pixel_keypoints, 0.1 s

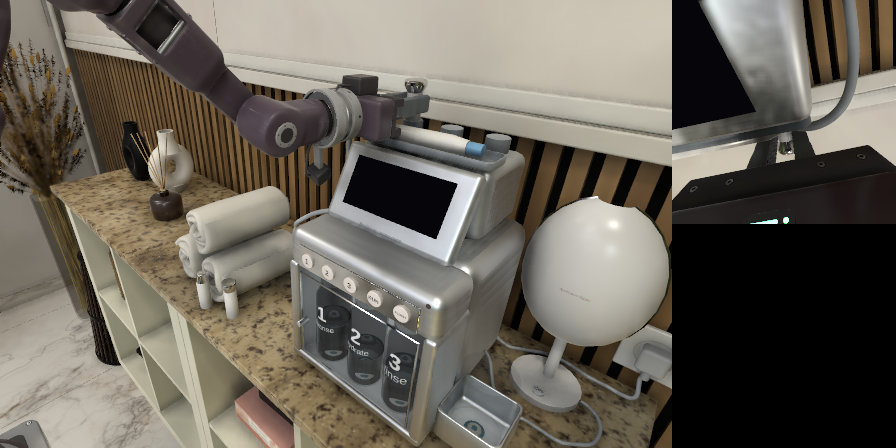R 115 -182 583, 72 -30 63, -69 -35 63, 22. Camera 504, 2 -88 -47

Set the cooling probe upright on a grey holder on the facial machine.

R521332500594323484557313515
